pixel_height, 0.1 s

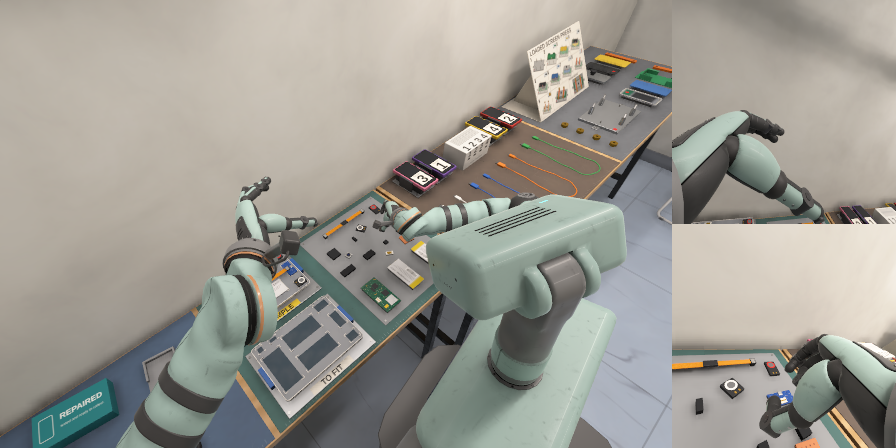R 78 846 795, -39 88 27, 15 -23 96, 21, tips 13 16 92, 14 62 91, 5 37 62. L -101 379 400, 54 37 75, 73 24 -64, 81, tips 13 10 103, 18 -89 104, 3 -89 105. Base. Camera 942, -5 73 68, 100 7 0

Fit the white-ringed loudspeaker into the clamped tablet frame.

R370219070497514500501t500498499i500501500m500500501 L286202563500500500500 B500500500
